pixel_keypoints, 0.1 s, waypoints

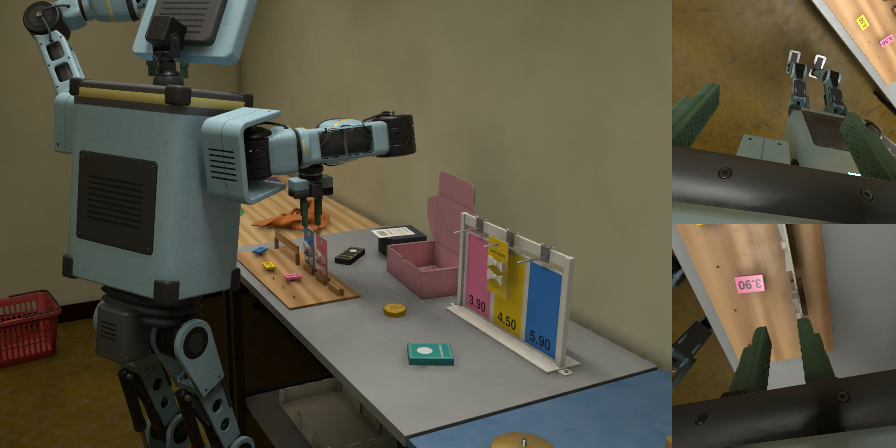R -66 -7 2024, 1 96 28, 90 -13 41, 25. L -456 -410 2046, 0 96 29, 84 15 -52, 110. Base. Camera 747, 0 -96 -28

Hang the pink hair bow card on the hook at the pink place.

R480445508473511508488507508 L329205500350275500315272500 B500500500
